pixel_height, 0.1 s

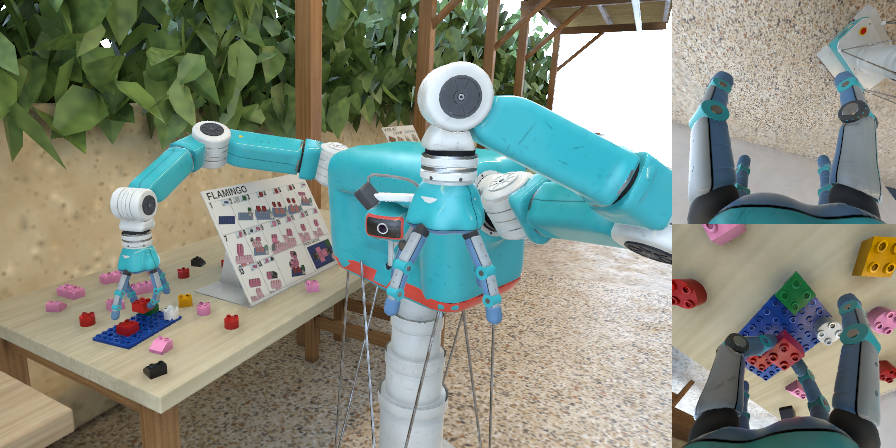R -410 426 1010, 0 100 0, 93 0 -38, 27, tips 0 -20 122, 75 0 122, 0 20 123, -75 0 122. L 122 208 537, 0 100 0, -58 0 82, 126, tips 0 73 123, 73 0 123, 0 -73 123, -73 0 123. Base. Camera 482, 0 24 97, 100 -1 0

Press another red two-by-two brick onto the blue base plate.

R142303051500500500484t500522487i502500499m500469480r498500499 L440290274
